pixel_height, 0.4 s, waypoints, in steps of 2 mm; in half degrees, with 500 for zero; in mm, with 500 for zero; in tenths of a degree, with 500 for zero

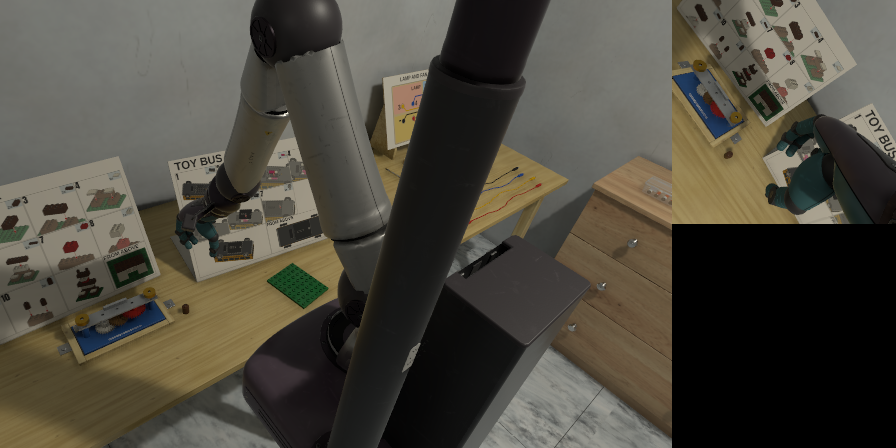R -188 667 728, 11 99 5, -87 7 49, 44, tips 15 17 124, 24 76 125, 6 76 125, -10 40 66, -21 39 60. Base. Camera 1621, 9 61 79, 99 -14 0

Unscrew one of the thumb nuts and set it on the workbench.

R163263456496541513499t500500500i500500500m501500500r500500501l500499500 B500500500
